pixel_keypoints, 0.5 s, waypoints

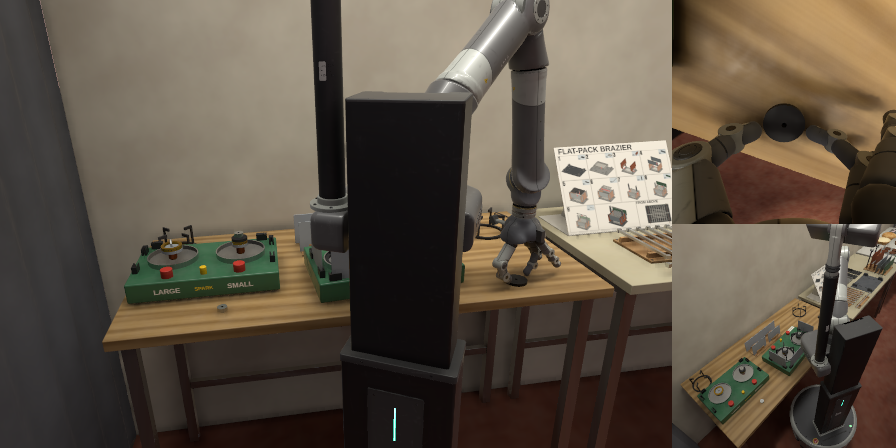R 494 140 1364, 4 93 36, 85 -22 48, 57, tips 0 -41 165, 30 124 157, 0 39 167, -30 125 157. Base. Camera 656, -3 -93 -36

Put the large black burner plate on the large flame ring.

R682517505667585503688571506t500500499i500500500m500500500r500499500 B500500500
